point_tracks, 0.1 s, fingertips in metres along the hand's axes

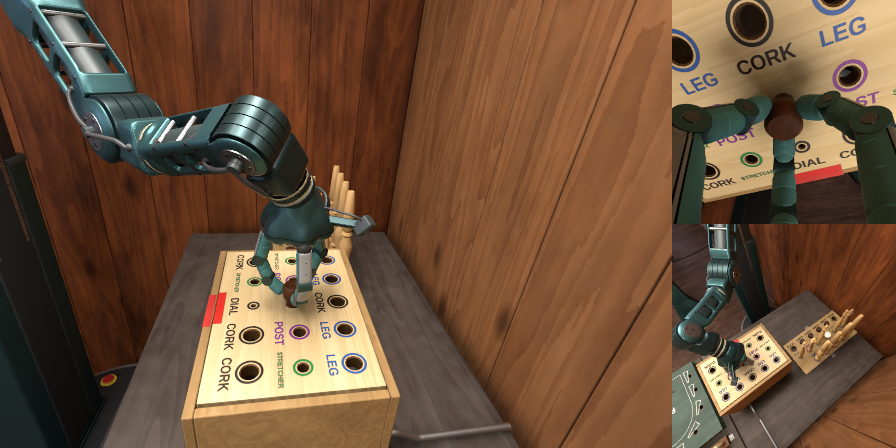R -63 95 514, -9 89 44, -64 29 -71, 23, tips 0 -19 152, 16 9 152, -18 11 152. Base. Camera 557, 8 -90 -44
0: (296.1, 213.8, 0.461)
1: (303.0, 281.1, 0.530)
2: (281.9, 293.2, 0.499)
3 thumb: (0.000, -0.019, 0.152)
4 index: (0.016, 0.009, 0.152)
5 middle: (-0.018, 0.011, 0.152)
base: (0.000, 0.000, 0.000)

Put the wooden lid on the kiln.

0: (295.9, 219.3, 0.465)
1: (299.5, 287.4, 0.528)
2: (285.5, 295.7, 0.508)
3 thumb: (0.000, -0.012, 0.149)
4 index: (0.007, 0.004, 0.148)
5 middle: (-0.009, 0.006, 0.148)
